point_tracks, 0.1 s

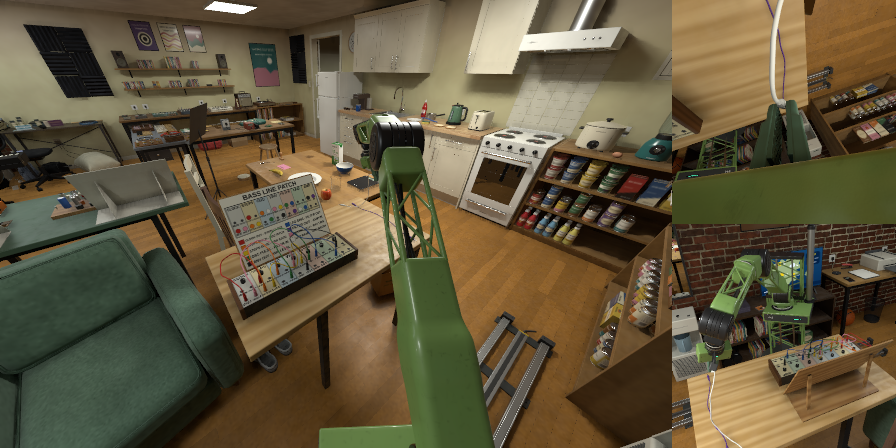R 212 -216 1118, 34 83 45, 74 -53 42, 8. Base. Head -2 35. Camera 1493, 0 -82 -57
0: (371.0, 156.7, 1.065)
1: (375.5, 181.1, 1.112)
2: (379.2, 178.6, 1.124)
base: (0.000, 0.000, 0.000)
head: (-0.033, 0.606)

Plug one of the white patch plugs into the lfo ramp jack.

0: (365.9, 145.6, 1.057)
1: (369.8, 169.1, 1.126)
2: (372.4, 167.2, 1.133)
head: (-0.035, 0.606)
